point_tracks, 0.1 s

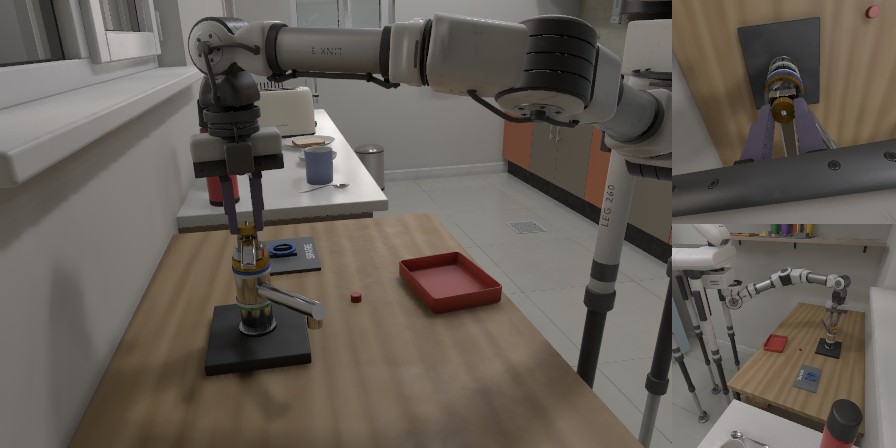R -121 -2 679, 5 94 35, 97 -14 22, 22. Base. Camera 413, -5 -93 -35
0: (233.8, 132.4, 0.638)
1: (229.0, 223.7, 0.675)
2: (260.5, 219.4, 0.684)
base: (0.000, 0.000, 0.000)

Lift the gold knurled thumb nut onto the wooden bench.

0: (234.0, 131.6, 0.638)
1: (234.2, 224.0, 0.670)
2: (254.5, 217.7, 0.690)
